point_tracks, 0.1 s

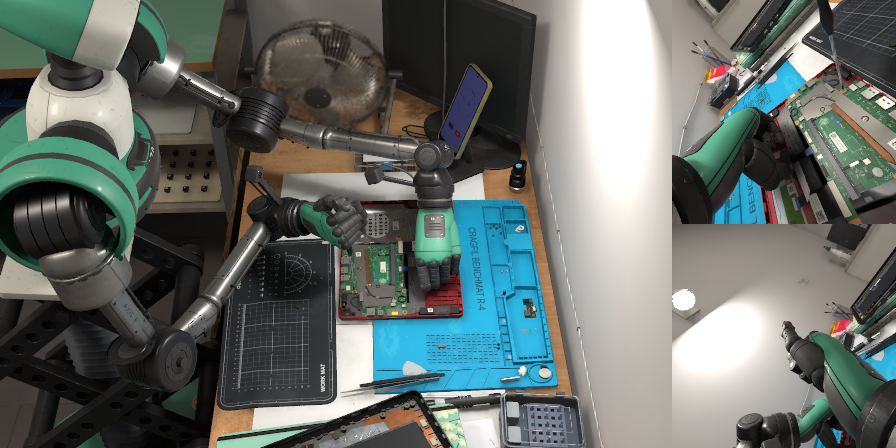R 63 -44 1558, 90 -42 -15, 12 55 -82, 0, tips 54 100 77, 23 46 56, 6 45 53, -12 42 46, -29 41 43. L 156 99 1698, 5 72 69, 3 -69 72, 1, tips 18 -35 106, 18 -59 108, 7 -43 74, -10 -40 65, -21 -39 59. Base. Camera 1246, -6 -73 -68
0: (307.5, 226.6, 1.577)
1: (373.9, 191.8, 1.567)
2: (375.9, 198.4, 1.550)
3: (0.054, 0.100, 0.077)
4: (0.023, 0.046, 0.056)
5: (0.006, 0.045, 0.053)
6: (-0.012, 0.042, 0.046)
7: (-0.029, 0.041, 0.043)
10: (426.1, 230.4, 1.615)
11: (425.1, 275.8, 1.705)
12: (425.6, 284.6, 1.690)
13: (0.018, -0.035, 0.106)
14: (0.018, -0.059, 0.108)
15: (0.007, -0.043, 0.074)
16: (-0.010, -0.040, 0.065)
17: (-0.021, -0.039, 0.059)
base: (0.000, 0.000, 0.000)

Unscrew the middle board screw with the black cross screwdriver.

0: (309.0, 232.6, 1.569)
1: (370.8, 189.8, 1.572)
2: (374.8, 196.0, 1.556)
3: (0.055, 0.100, 0.077)
4: (0.023, 0.047, 0.055)
5: (0.006, 0.047, 0.052)
6: (-0.013, 0.044, 0.045)
7: (-0.029, 0.042, 0.042)
10: (426.1, 233.3, 1.619)
11: (424.8, 277.6, 1.711)
12: (425.3, 287.2, 1.694)
14: (0.017, -0.062, 0.111)
15: (0.006, -0.044, 0.075)
16: (-0.010, -0.040, 0.066)
17: (-0.021, -0.038, 0.059)
